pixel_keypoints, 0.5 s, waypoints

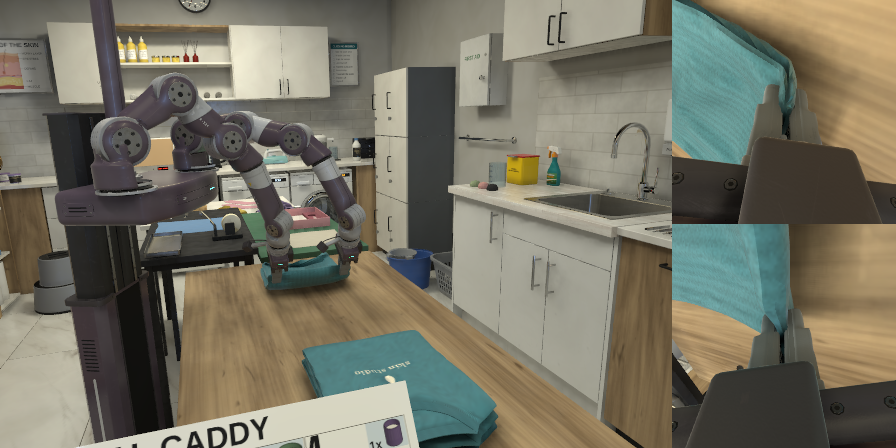R -186 165 1454, -12 75 66, 26 66 -70, 8. L 22 145 1507, -11 74 66, 28 66 -70, 9. Base. Camera 1346, -4 -97 -22

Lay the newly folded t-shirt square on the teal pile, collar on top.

R438454465437504455438509457 L509445467507499460506494457 B500500500
